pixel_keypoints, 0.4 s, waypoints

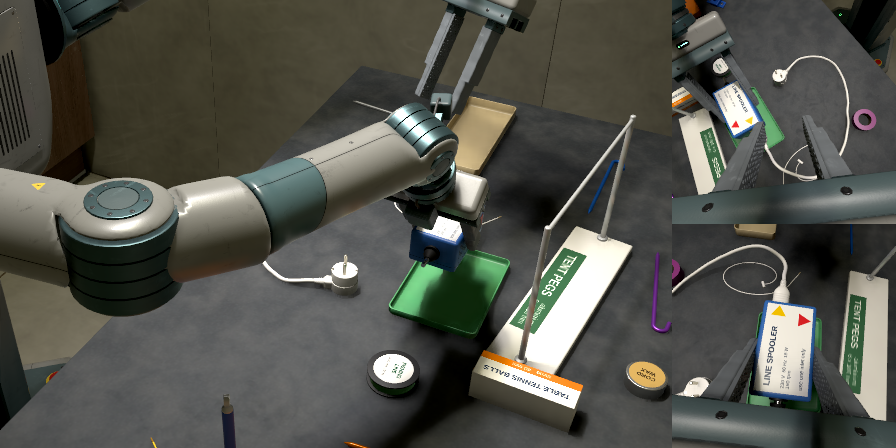R 147 9 1187, 23 37 90, 89 29 -35, 65. L 143 -173 1212, -38 89 24, -66 -44 61, 48. Camera 820, 2 -80 -60

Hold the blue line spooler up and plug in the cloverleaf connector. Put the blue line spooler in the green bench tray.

R606474520591511517642533522 L639185500585296500621323500
